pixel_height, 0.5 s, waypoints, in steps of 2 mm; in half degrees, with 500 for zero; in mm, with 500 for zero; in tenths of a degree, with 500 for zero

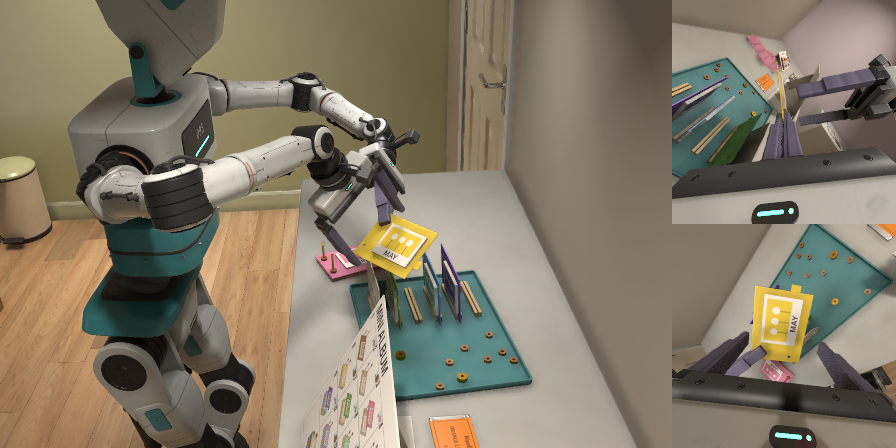R 36 710 1234, 41 86 29, -65 50 -57, 128. L 60 726 1305, 0 34 -94, -45 -84 -30, 1. Base. Camera 1761, -3 49 87, 100 6 0

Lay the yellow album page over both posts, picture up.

R376232524500501500500 L382226512497499504499 B500500500
